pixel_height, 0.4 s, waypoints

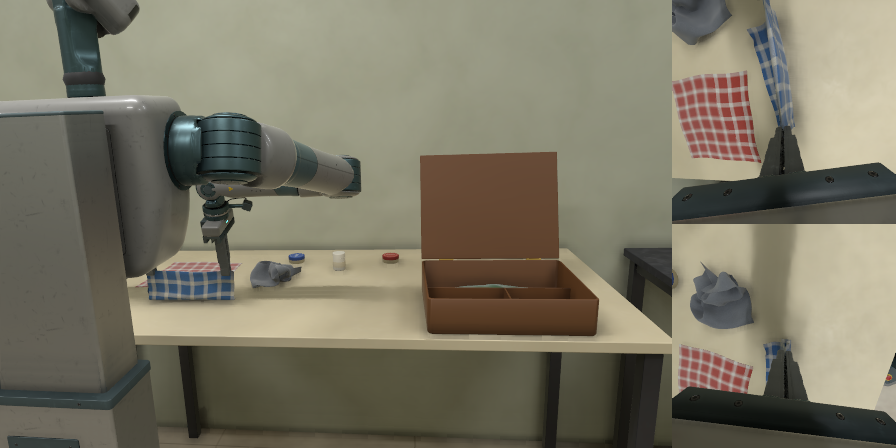R -328 441 1374, 1 98 21, -12 21 -97, 2. L -549 440 1402, 4 98 21, -12 22 -97, 3. Base. Camera 535, -1 23 97, 100 4 0

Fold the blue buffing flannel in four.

R221285061518500497501 L145284063518500498501 B500500500
